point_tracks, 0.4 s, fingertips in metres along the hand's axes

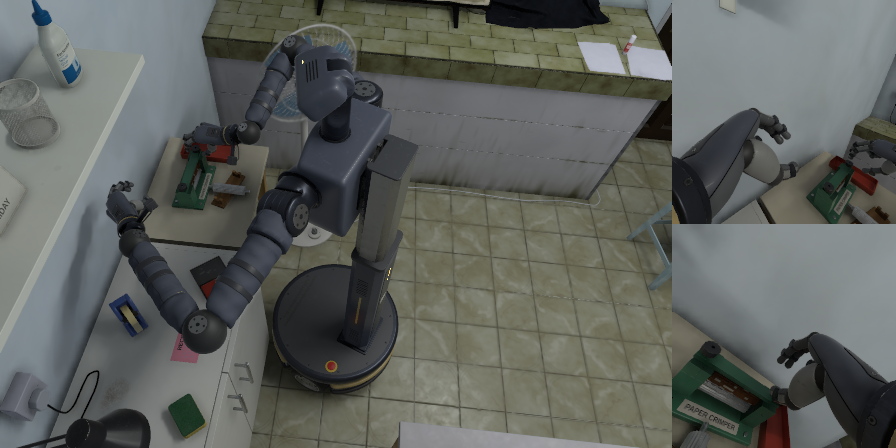R -459 -244 1664, -51 31 80, -85 -35 -40, 37, tips 15 21 124, 24 72 126, 6 73 125, -10 40 66, -21 39 60. L -551 -85 1395, 9 -34 94, 82 55 12, 37, tips 15 -21 125, 24 -73 126, 7 -73 126, -10 -40 66, -22 -39 60. Base. Camera 1418, 4 -57 -82
0: (207.0, 132.6, 1.568)
1: (204.2, 152.7, 1.676)
2: (187.8, 145.7, 1.653)
3 thumb: (0.015, 0.021, 0.124)
4 index: (0.024, 0.072, 0.126)
5 middle: (0.006, 0.073, 0.125)
6 ring: (-0.010, 0.040, 0.066)
7 little: (-0.021, 0.039, 0.060)
10: (114.2, 205.3, 1.283)
11: (144.9, 197.9, 1.399)
12: (126.9, 186.4, 1.392)
13 thumb: (0.015, -0.021, 0.125)
14 index: (0.024, -0.073, 0.126)
15 middle: (0.007, -0.073, 0.126)
16 ring: (-0.010, -0.040, 0.066)
17 little: (-0.022, -0.039, 0.060)
base: (0.000, 0.000, 0.000)

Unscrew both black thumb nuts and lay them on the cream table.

0: (203.7, 130.3, 1.569)
1: (203.6, 151.8, 1.677)
2: (187.4, 143.8, 1.661)
7 little: (-0.022, 0.040, 0.060)
10: (115.8, 198.0, 1.304)
11: (148.5, 196.9, 1.420)
12: (133.4, 183.0, 1.418)
13 thumb: (0.015, -0.021, 0.124)
14 index: (0.024, -0.072, 0.126)
15 middle: (0.006, -0.073, 0.125)
17 little: (-0.020, -0.039, 0.060)
